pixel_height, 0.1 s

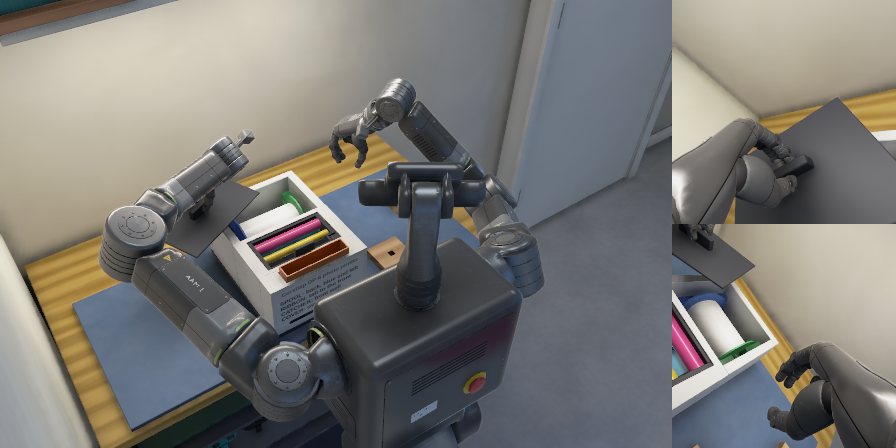R 20 945 1236, 0 100 3, -83 -2 55, 32, tips 15 23 124, 24 71 126, 7 70 126, -10 40 66, -22 39 60. L -315 967 1104, -2 100 9, 89 6 -46, 8, tips 15 -34 124, 24 -57 125, 7 -58 125, -10 -43 56, -22 -42 51. Base. Camera 1222, -1 68 73, 100 1 0

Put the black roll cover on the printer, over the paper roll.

R348159276500500500501t500500500i500500500m500500500r500500500l500500500 L218195251502519501492t502477491i498512496m498510495r500501500l500500500 B500500500
